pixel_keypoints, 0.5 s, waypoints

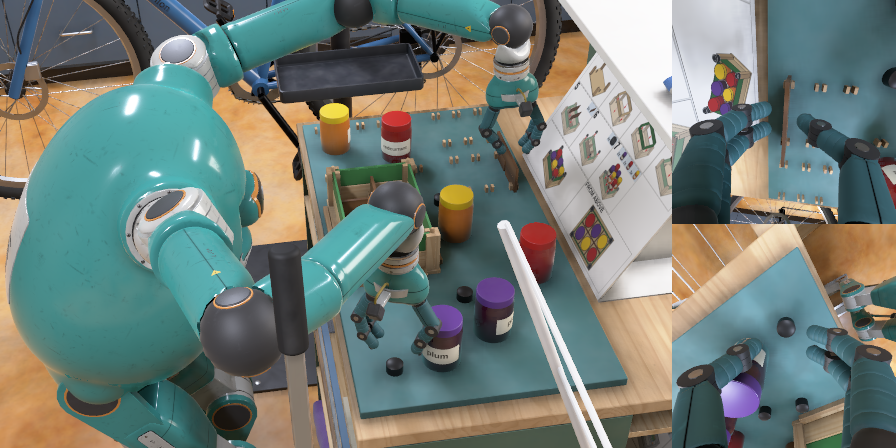R 86 165 1369, 4 79 62, -92 -21 32, 45, tips 0 -31 145, 12 31 146, -12 31 147. L 317 -143 1719, 13 77 62, -98 19 -2, 25, tips 0 22 145, 12 -21 147, -12 -21 147. Base. Camera 1935, -4 -79 -62

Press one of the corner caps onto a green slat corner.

R559576500582680500537661501t500499500i500500500m500500500 L671320513665405512680402512t500491500i500510500m500511500 B500500500
